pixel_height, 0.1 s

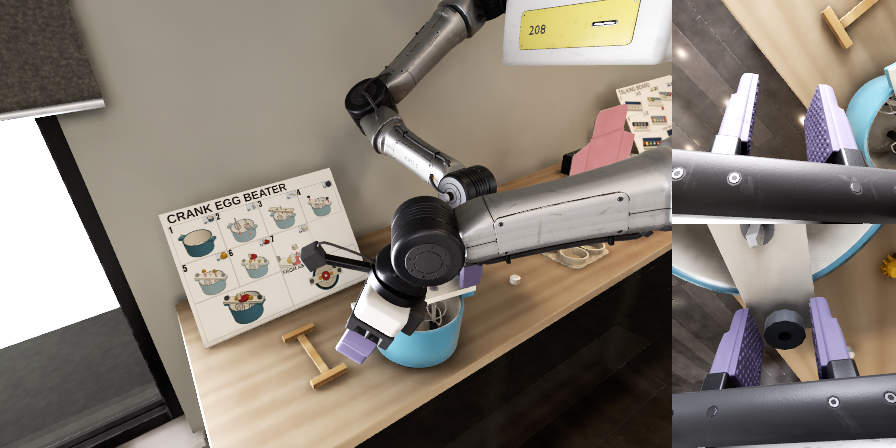R 200 426 603, 0 100 1, -24 0 97, 38. L -9 347 372, -47 87 16, 32 0 95, 38. Base. Camera 555, -5 44 90, 99 11 0

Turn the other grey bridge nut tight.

R462272130500495500462 L357335209 B500500500
